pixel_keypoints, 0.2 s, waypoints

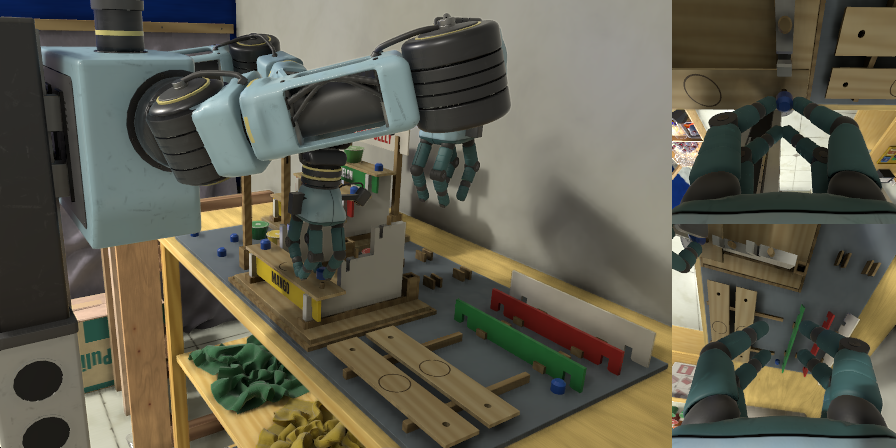R 164 -49 920, -3 95 32, 69 -21 70, 30, tips 18 -23 131, 19 23 131, -19 23 131, -19 -23 131. L -36 70 931, -10 96 27, 54 28 -80, 14, tips 19 15 131, 19 -14 131, -19 -7 131, -19 4 131. Base. Camera 477, 3 -95 -31

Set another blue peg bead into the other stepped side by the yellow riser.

R612334500597456502613447498t500500500i500500500m500500499r500499500 L483454501479570507473563495t500490496i500517493m500515492r500484491 B500500500
